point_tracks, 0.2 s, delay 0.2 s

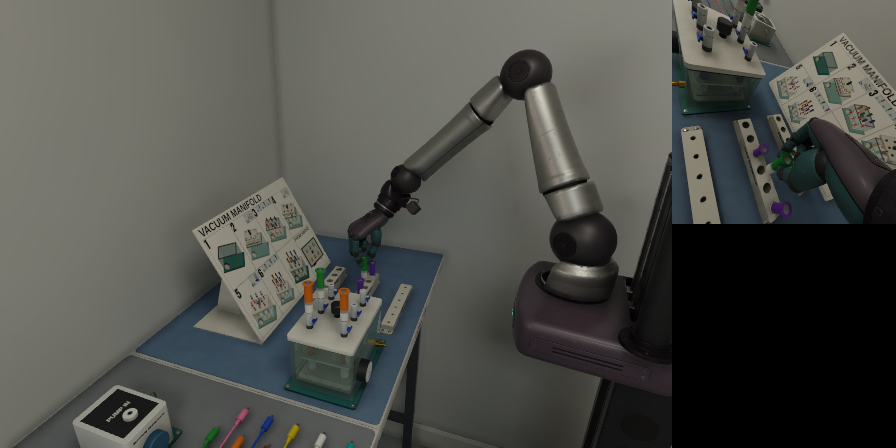R 74 97 1133, 1 92 39, -95 13 -28, 0, tips 9 36 123, 17 57 125, 6 44 69, -10 40 61, -21 39 56. Base. Camera 643, -1 -92 -39
0: (364.3, 217.7, 1.086)
1: (367.1, 260.0, 1.136)
2: (359.9, 261.2, 1.130)
3: (0.009, 0.036, 0.123)
4: (0.017, 0.057, 0.125)
5: (0.006, 0.044, 0.069)
6: (-0.010, 0.040, 0.061)
7: (-0.021, 0.039, 0.056)
base: (0.000, 0.000, 0.000)

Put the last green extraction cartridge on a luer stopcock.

0: (360.4, 197.0, 1.001)
1: (363.5, 243.8, 1.050)
2: (355.8, 245.2, 1.043)
3: (0.021, 0.065, 0.110)
4: (0.021, 0.030, 0.111)
5: (0.006, 0.044, 0.065)
6: (-0.010, 0.041, 0.057)
7: (-0.021, 0.039, 0.053)
